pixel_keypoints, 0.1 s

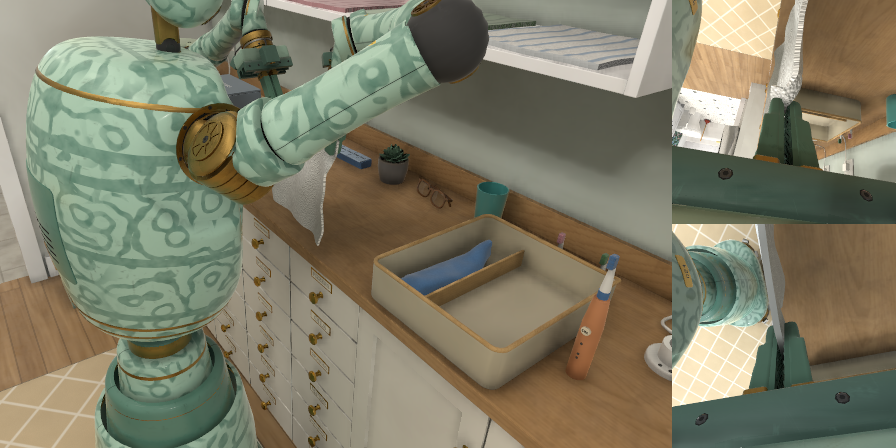R -5 -144 971, -17 73 66, 81 -27 52, 3. L -125 -254 1107, 31 95 -2, 82 -26 52, 3. Base. Camera 600, 3 -87 -49

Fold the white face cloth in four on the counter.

R512311515493397512506393515 L427254512447332511441333514
